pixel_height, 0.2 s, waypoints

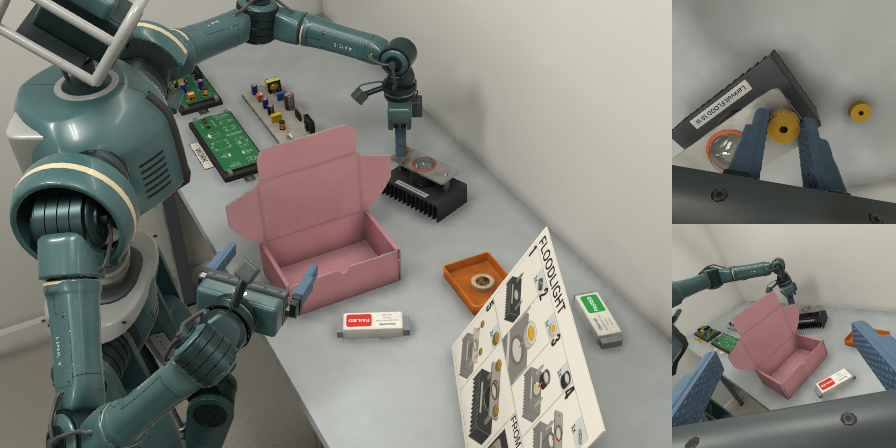R -149 874 1043, 31 12 94, 94 12 -33, 110. L 60 1160 1745, -1 100 -2, 7 2 100, 26. Base. Camera 1267, -4 61 79, 100 7 0

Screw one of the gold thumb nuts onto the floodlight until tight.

R269262393 L400145107500502500474 B500500500
